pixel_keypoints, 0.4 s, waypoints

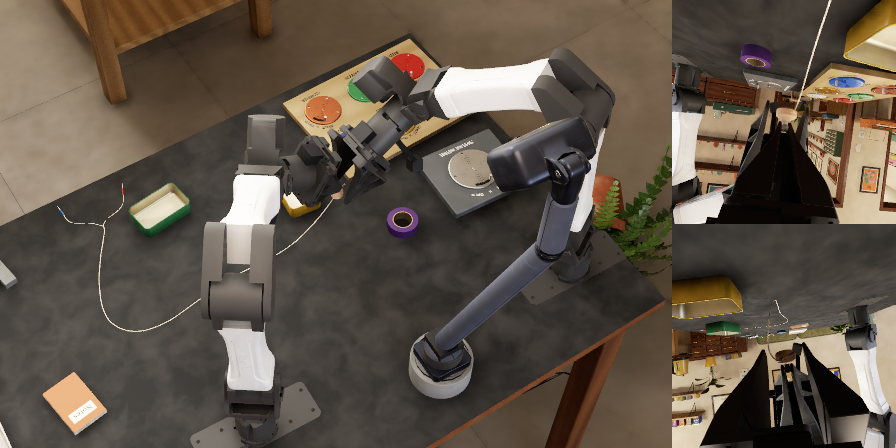R 10 -57 1882, -70 70 15, 58 68 -46, 41. L -3 -61 1861, 72 -11 68, -55 -69 47, 7. Camera 1595, 0 -59 -81

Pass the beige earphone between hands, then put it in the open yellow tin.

R552376499492433499512469499 L443454500494438499500450501
